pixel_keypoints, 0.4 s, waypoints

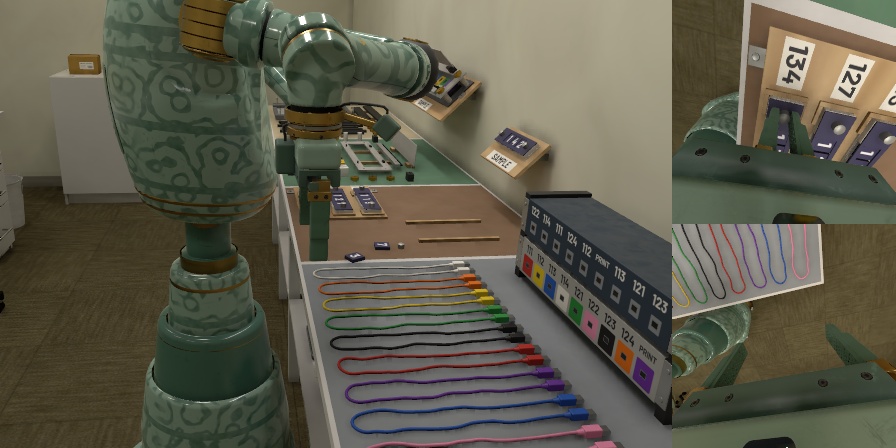R -29 9 751, -3 94 34, 15 34 -93, 110. L -80 -114 1803, -3 94 35, 99 -2 14, 15. Base. Camera 557, 3 -94 -34

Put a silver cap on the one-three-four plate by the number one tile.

R478366500 L473381500481441501464441500 B500500500
